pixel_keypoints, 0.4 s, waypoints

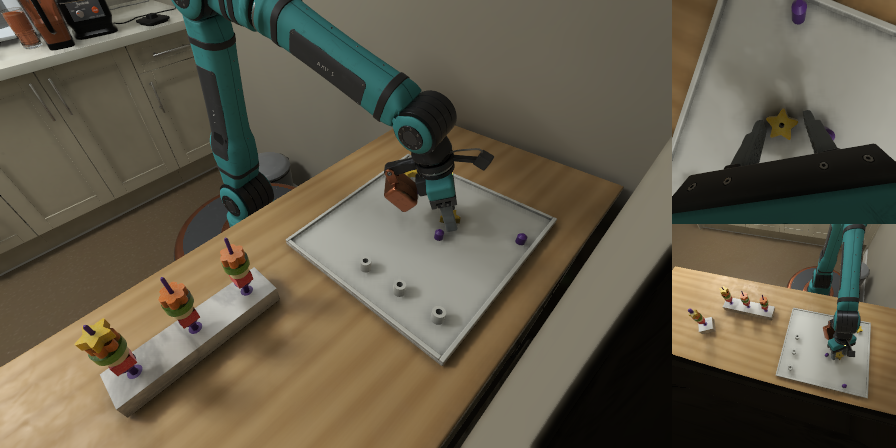R 240 -19 737, 39 69 60, -16 70 -70, 53. Camera 540, -6 -72 -70

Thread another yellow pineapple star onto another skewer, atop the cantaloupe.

R600419502611469498613501505
